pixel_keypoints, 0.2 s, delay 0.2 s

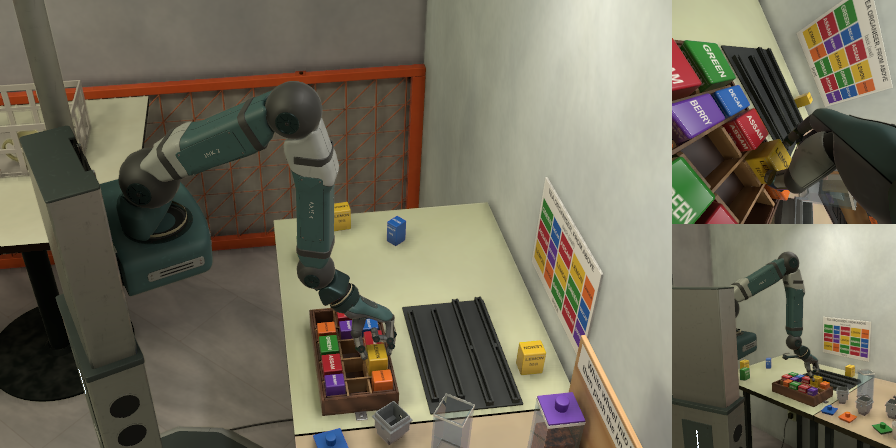R 85 266 1745, 8 95 30, 97 -14 17, 22, tips 15 21 124, 16 72 125, 6 44 66. Base. Camera 1356, -2 -80 -60

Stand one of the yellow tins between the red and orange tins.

R536621508534701508546698507t500506499i501494499m500500500 B500500500
